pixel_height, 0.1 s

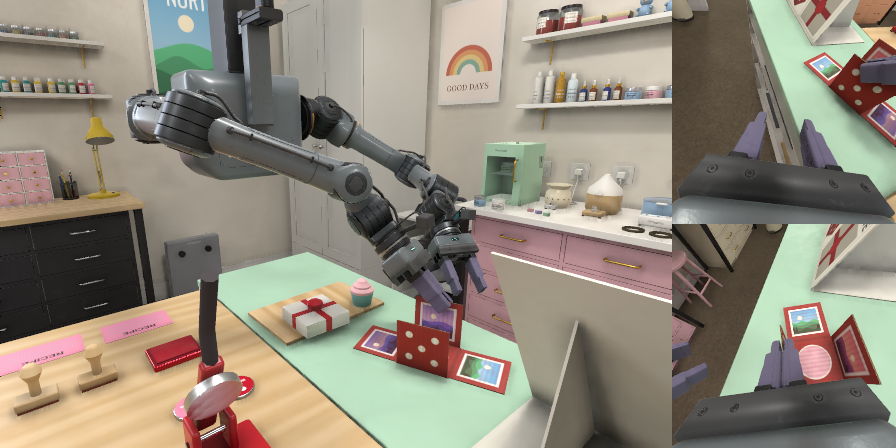R 188 321 646, 61 71 -35, -49 -1 -87, 5. L 282 349 777, 18 64 -74, -97 0 -23, 48. Base. Camera 407, 0 25 97, 100 2 0

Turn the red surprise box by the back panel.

R431300086501470500495 L468286058
